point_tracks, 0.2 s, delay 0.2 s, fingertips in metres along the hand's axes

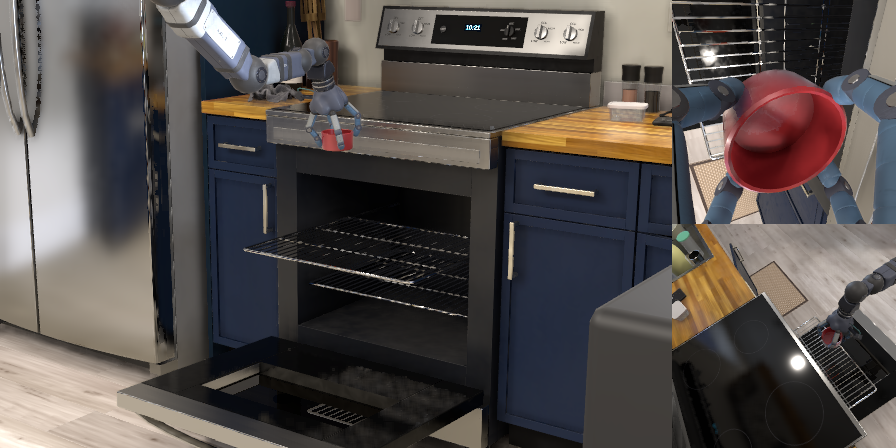R 3 -234 2954, 22 83 51, 96 -29 4, 80, tips 0 -48 146, 48 0 146, 0 48 146, -49 0 146. Base. Camera 1342, 0 -97 -23
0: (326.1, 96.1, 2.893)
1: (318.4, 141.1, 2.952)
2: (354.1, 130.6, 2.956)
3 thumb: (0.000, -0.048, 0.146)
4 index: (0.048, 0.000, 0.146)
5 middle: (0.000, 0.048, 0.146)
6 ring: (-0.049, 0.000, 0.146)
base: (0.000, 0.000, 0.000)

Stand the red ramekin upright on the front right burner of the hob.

0: (326.1, 81.0, 2.884)
1: (321.0, 125.7, 2.943)
2: (351.6, 116.7, 2.947)
3 thumb: (0.000, -0.030, 0.142)
4 index: (0.021, 0.002, 0.139)
5 middle: (-0.001, 0.020, 0.139)
6 ring: (-0.020, 0.002, 0.138)
